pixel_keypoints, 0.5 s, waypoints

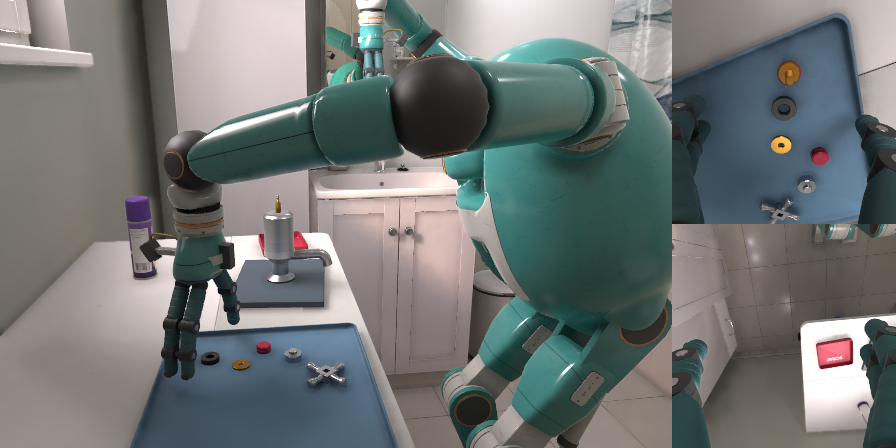R 82 -311 1249, 0 96 28, 9 27 -96, 126, tips 0 -75 146, 12 74 147, -12 74 147. L -168 149 698, 0 96 28, 28 -27 92, 125, tips 0 71 147, 12 -72 147, -12 -71 147. Base. Camera 374, 0 -96 -28

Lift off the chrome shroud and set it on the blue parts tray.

R534222500 L367524504399624490345686520t500491499i500511499m500509500
